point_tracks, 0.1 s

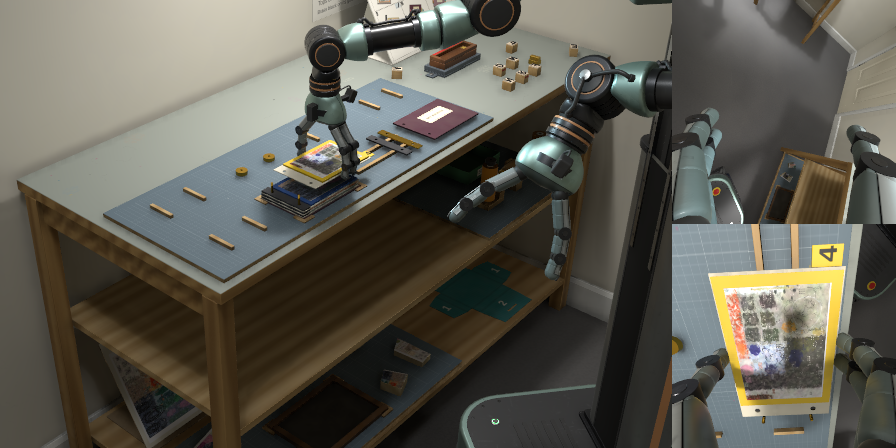R -20 -126 1971, 0 85 53, 76 34 -56, 106, tips 0 -64 146, 12 59 147, -12 59 146. L 228 22 1336, -50 86 7, -86 -51 4, 126, tips 0 75 145, 12 -74 147, -12 -74 147. Base. Camera 1008, 1 -85 -53
0: (324.2, 103.5, 1.908)
1: (301.0, 149.4, 2.006)
2: (349.1, 169.2, 1.935)
3: (0.000, -0.064, 0.146)
4: (0.012, 0.059, 0.147)
5: (-0.012, 0.059, 0.146)
10: (552.2, 161.8, 1.328)
11: (458.2, 211.8, 1.339)
12: (553.1, 267.3, 1.334)
13: (0.000, 0.075, 0.145)
14: (0.012, -0.074, 0.147)
15: (-0.012, -0.074, 0.147)
base: (0.000, 0.000, 0.000)

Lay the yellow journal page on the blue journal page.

0: (319.0, 106.5, 1.898)
1: (298.6, 153.7, 1.992)
2: (341.5, 171.1, 1.930)
3: (0.000, -0.054, 0.147)
4: (0.012, 0.053, 0.147)
5: (-0.012, 0.051, 0.147)
10: (552.2, 162.0, 1.328)
11: (458.2, 212.0, 1.339)
12: (553.0, 267.5, 1.333)
